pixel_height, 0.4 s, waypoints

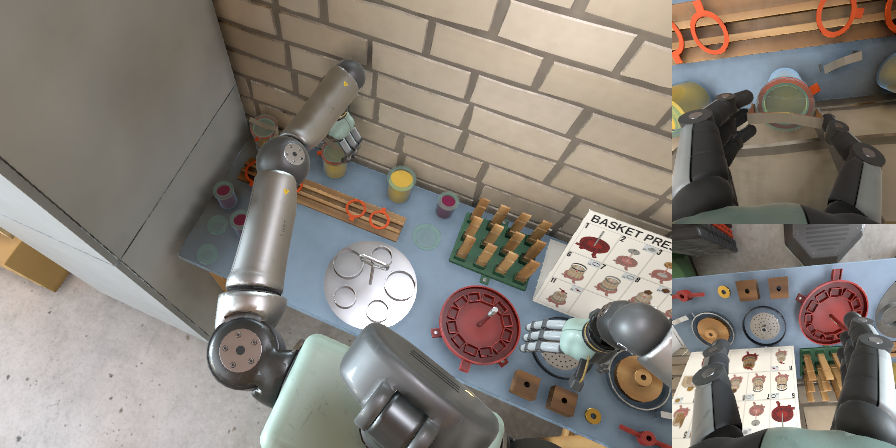R 443 1024 178, 0 100 -1, -91 0 41, 126, tips 0 -75 145, 23 74 147, 0 74 147, -23 74 147. L -14 1160 758, 0 100 0, -82 0 58, 82, tips 0 52 144, 23 -43 146, 0 -47 146, -23 -41 146. Base. Camera 1291, -1 91 41, 100 1 0

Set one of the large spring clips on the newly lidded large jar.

R563351267501500500500 L335148112500500500484t500497500i500500500m500507500r500501500 B500500500
